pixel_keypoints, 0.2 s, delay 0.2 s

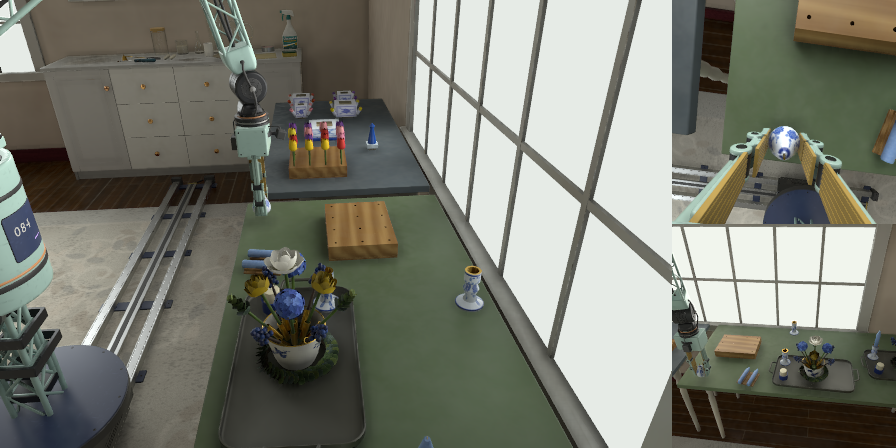R -216 -60 1440, 3 88 48, 5 48 -88, 50. Base. Camera 689, -3 -88 -48

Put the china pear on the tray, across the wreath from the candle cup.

R418409433423464435421479438 B500500500
